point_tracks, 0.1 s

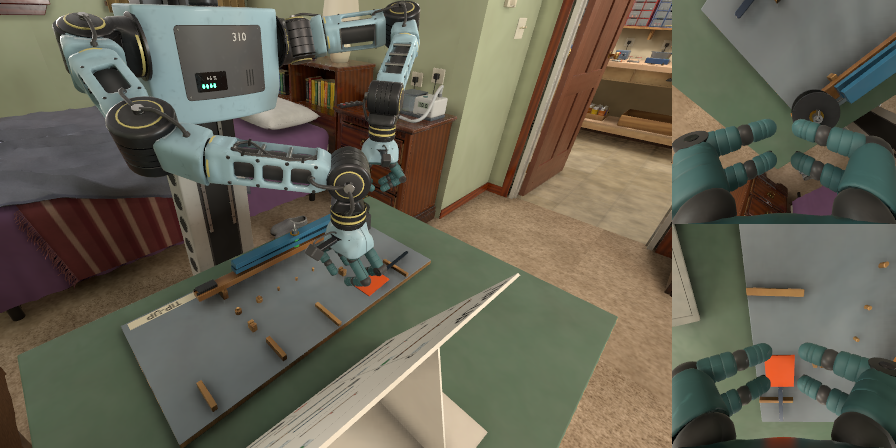R 23 103 641, 2 81 59, -71 -40 58, 22, tips 19 -18 109, 19 20 109, -19 21 109, -19 -21 109. L 99 -82 830, -3 84 55, -100 -1 -4, 13, tips 19 14 109, 19 -14 109, -19 -15 109, -19 15 109. Base. Camera 1274, 3 -84 -54
0: (347.3, 226.3, 0.571)
1: (355.4, 282.1, 0.629)
2: (339.4, 271.2, 0.653)
3: (0.019, -0.018, 0.109)
4: (0.019, 0.020, 0.109)
5: (-0.019, 0.021, 0.109)
6: (-0.019, -0.021, 0.109)
10: (379.7, 142.8, 0.765)
11: (368.4, 189.6, 0.830)
12: (381.5, 189.8, 0.831)
13: (0.019, 0.014, 0.109)
14: (0.019, -0.014, 0.109)
15: (-0.019, -0.015, 0.109)
16: (-0.019, 0.015, 0.109)
base: (0.000, 0.000, 0.000)

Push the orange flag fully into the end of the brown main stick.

0: (351.6, 227.9, 0.576)
1: (357.4, 281.9, 0.637)
2: (345.2, 273.7, 0.655)
3: (0.019, -0.013, 0.106)
4: (0.019, 0.012, 0.105)
5: (-0.019, 0.013, 0.105)
6: (-0.019, -0.013, 0.105)
10: (379.6, 142.8, 0.765)
11: (368.2, 189.6, 0.830)
12: (381.4, 189.8, 0.831)
